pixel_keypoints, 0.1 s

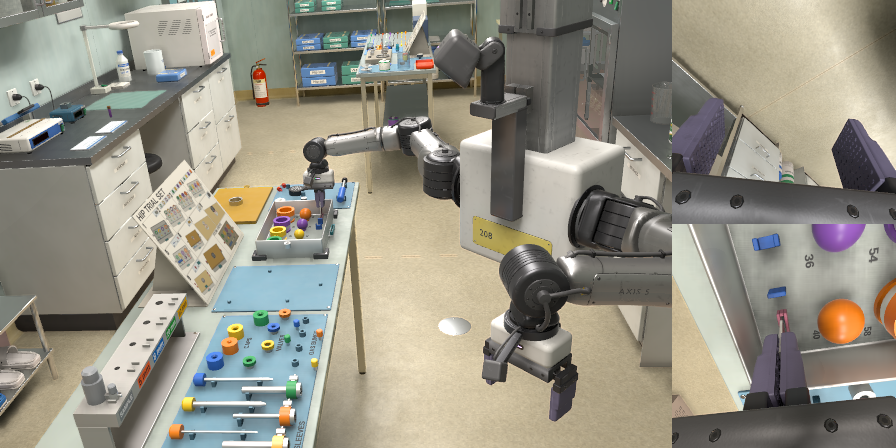R -50 -70 2097, 7 95 29, -99 3 12, 1. L 265 228 895, 8 91 42, -63 -28 73, 94. Base. Camera 864, -8 -91 -42

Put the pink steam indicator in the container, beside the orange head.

R481416501485469501481470501 B500500500
